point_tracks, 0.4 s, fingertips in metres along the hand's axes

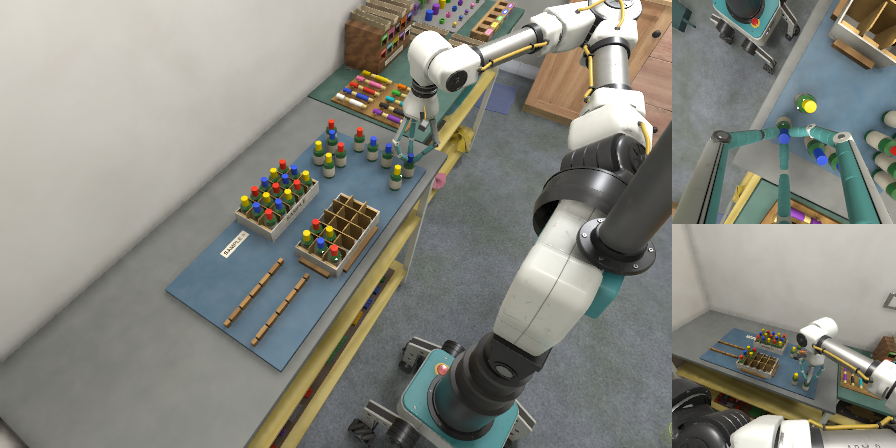R 202 -183 1083, 0 60 80, -83 -44 33, 16, tips 0 -14 199, 13 8 199, -12 7 199. Base. Camera 1666, 0 -60 -80
0: (416.9, 119.1, 0.986)
1: (415.9, 157.5, 1.077)
2: (403.9, 152.4, 1.089)
3 thumb: (0.000, -0.014, 0.199)
4 index: (0.013, 0.008, 0.199)
5 middle: (-0.012, 0.007, 0.199)
base: (0.000, 0.000, 0.000)

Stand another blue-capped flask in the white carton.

0: (416.8, 120.7, 0.990)
1: (413.0, 157.8, 1.083)
2: (406.3, 154.9, 1.089)
3 thumb: (0.000, 0.001, 0.193)
4 index: (-0.008, -0.004, 0.190)
5 middle: (0.008, -0.005, 0.190)
